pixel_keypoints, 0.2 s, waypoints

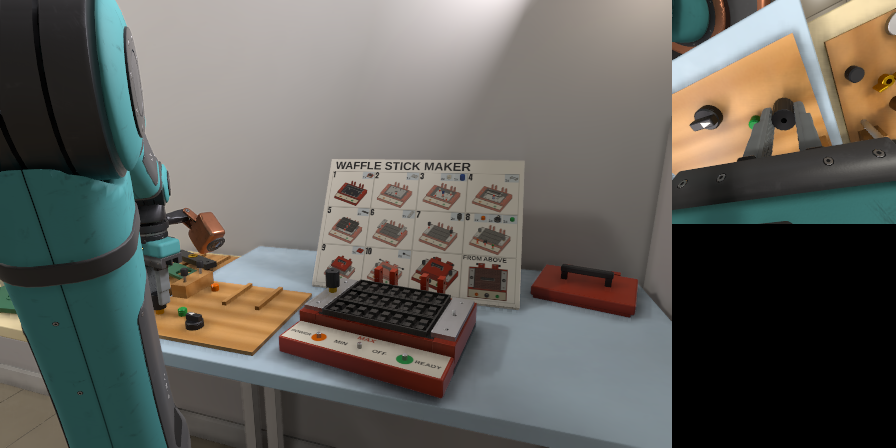R -353 144 830, 2 97 24, -86 -10 50, 24. Camera 368, -2 -97 -24

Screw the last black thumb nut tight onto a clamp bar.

R323497491335585499328584483
